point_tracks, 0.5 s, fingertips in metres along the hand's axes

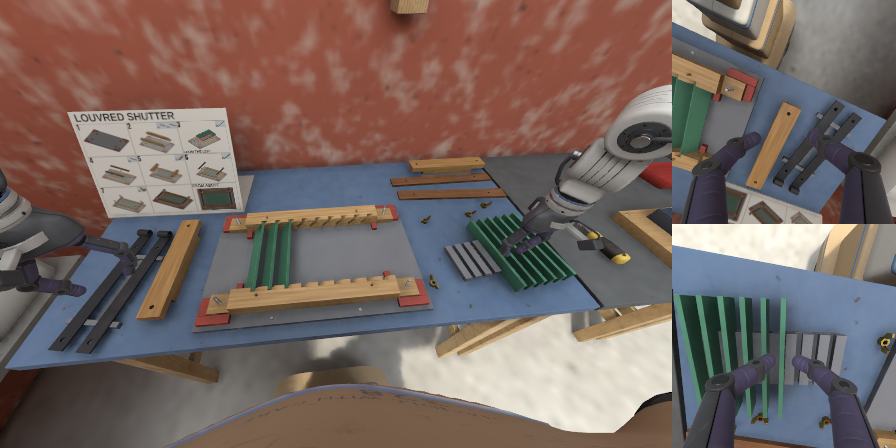R 421 62 528, 0 65 76, -98 16 -14, 18, tips 0 -18 146, 0 17 147. L -388 91 371, 0 65 76, -85 40 -34, 53, tips 0 35 146, 0 -35 146. Base. Camera 530, 0 -65 -76
0: (550.7, 214.6, 0.437)
1: (520.3, 247.8, 0.531)
2: (506.4, 250.6, 0.525)
3 thumb: (0.000, -0.018, 0.146)
4 index: (0.000, 0.017, 0.147)
10: (24.5, 233.3, 0.280)
11: (73.3, 288.8, 0.359)
12: (126.8, 267.6, 0.384)
13 thumb: (0.000, 0.035, 0.146)
14 index: (0.000, -0.035, 0.146)
base: (0.000, 0.000, 0.000)

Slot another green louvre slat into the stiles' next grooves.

0: (537.6, 227.3, 0.466)
1: (509.8, 256.6, 0.560)
2: (498.5, 259.1, 0.555)
3 thumb: (0.000, -0.013, 0.146)
4 index: (0.000, 0.012, 0.147)
10: (24.2, 233.4, 0.280)
11: (73.1, 289.0, 0.359)
12: (126.7, 267.7, 0.383)
14 index: (0.000, -0.036, 0.146)
base: (0.000, 0.000, 0.001)
